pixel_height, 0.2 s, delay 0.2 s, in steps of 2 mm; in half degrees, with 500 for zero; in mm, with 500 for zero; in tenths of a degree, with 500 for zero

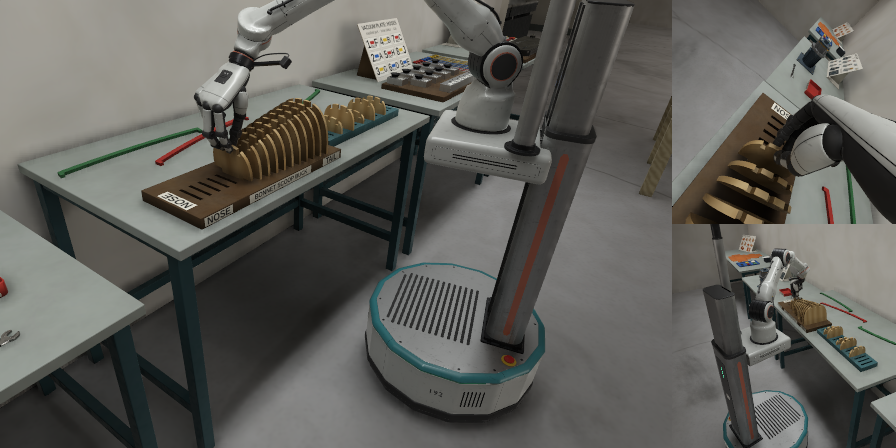R -252 449 1133, -1 100 7, -57 5 -82, 2, tips 21 55 176, 33 78 178, 8 79 178, -14 61 80, -31 59 72. Base. Camera 1381, 3 51 86, 100 -6 0

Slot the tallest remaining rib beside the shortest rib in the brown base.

R229143463492499499498t499512496i499494498m500494497r500500500l501500501
